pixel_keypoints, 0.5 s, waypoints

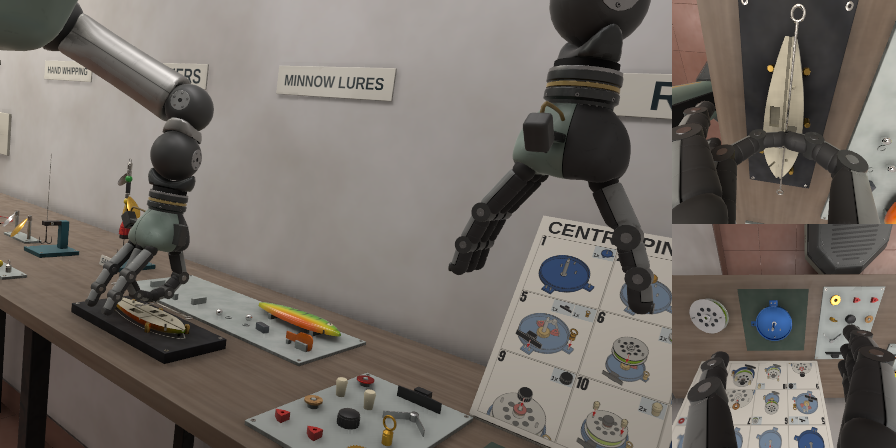R 188 43 508, -13 98 13, -82 -18 55, 126, tips 0 -75 145, 23 74 147, 0 74 147, -23 74 147. L -295 122 906, -20 98 5, 60 8 79, 0, tips 0 9 128, 23 -83 142, 0 -4 130, -23 -83 142. Base. Camera 324, 13 -98 -13

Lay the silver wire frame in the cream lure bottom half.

R735369501800602501632545501 L325511494317622494306623494t500497498i500500500m500505497r500500500 B500500500
